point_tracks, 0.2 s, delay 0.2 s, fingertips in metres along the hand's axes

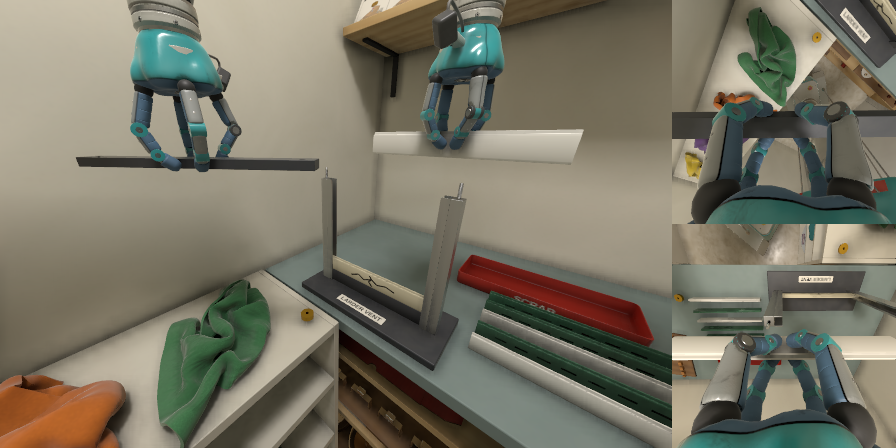R 166 -120 324, -1 93 37, -5 -37 93, 11, tips 0 -12 122, 13 0 122, 0 12 123, -12 0 123. L -177 -82 287, 1 93 36, 79 -23 57, 36, tips 0 25 122, 25 0 122, 0 -25 122, -24 0 122. Base. Head -12 21. Camera 364, 0 -93 -36
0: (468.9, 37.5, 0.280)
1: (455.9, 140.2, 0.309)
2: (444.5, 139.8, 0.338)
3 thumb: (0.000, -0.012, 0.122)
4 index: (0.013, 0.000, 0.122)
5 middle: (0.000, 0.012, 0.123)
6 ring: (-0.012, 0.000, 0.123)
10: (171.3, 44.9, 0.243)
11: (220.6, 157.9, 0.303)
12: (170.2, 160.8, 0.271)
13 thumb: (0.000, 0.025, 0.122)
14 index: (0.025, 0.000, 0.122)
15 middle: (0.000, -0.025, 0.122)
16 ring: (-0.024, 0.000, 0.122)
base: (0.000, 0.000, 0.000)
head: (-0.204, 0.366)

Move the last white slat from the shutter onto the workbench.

0: (580.8, 19.6, 0.220)
1: (547.4, 148.8, 0.254)
2: (531.8, 147.8, 0.273)
3 thumb: (0.000, 0.004, 0.112)
4 index: (-0.012, 0.000, 0.104)
5 middle: (0.000, -0.013, 0.104)
6 ring: (0.016, 0.000, 0.103)
10: (171.0, 44.0, 0.243)
11: (214.4, 157.6, 0.299)
12: (177.2, 159.7, 0.275)
13 thumb: (0.000, 0.004, 0.112)
14 index: (-0.001, 0.008, 0.108)
15 middle: (-0.004, -0.001, 0.109)
16 ring: (0.006, 0.008, 0.105)
